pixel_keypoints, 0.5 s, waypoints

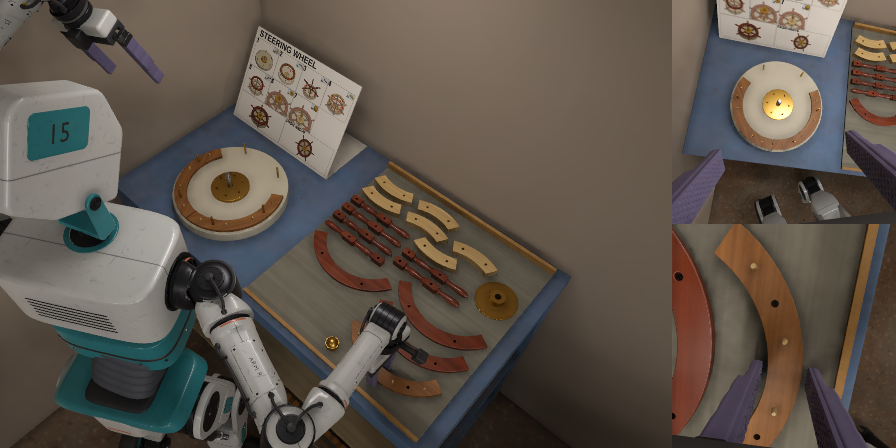R 101 348 1350, 0 60 80, -68 58 -44, 46. L -432 -325 1220, 30 40 87, 88 25 -41, 128. Base. Camera 1311, 0 -60 -80

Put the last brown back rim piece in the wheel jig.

R545687500545715492539724507 L260213500 B500500500
